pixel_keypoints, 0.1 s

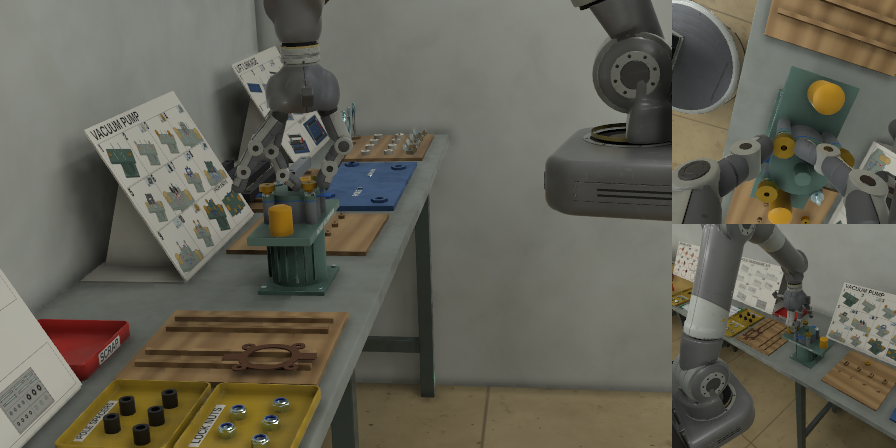R -43 -75 1566, 6 96 27, -100 7 -4, 20, tips 0 -23 176, 30 108 169, 0 21 178, -30 108 170. Base. Camera 541, -6 -96 -27

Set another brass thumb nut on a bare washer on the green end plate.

R466314500479428496464427503t500504499i500500500m500494498r500500499 B500500500
